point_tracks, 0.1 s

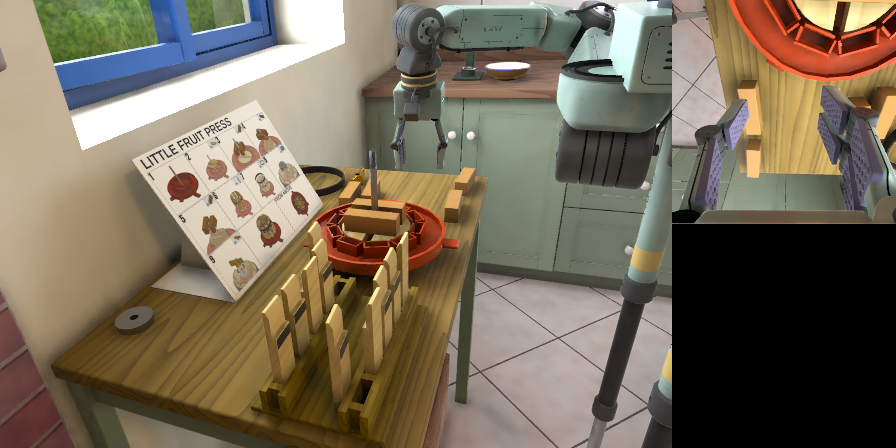R 166 -128 936, 12 82 57, -94 -9 32, 65. Base. Camera 1259, -7 -89 -46
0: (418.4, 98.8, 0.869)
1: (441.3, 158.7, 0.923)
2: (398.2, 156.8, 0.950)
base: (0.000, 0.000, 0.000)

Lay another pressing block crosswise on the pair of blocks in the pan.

0: (439.1, 106.7, 0.910)
1: (454.5, 165.5, 0.959)
2: (422.5, 164.2, 0.979)
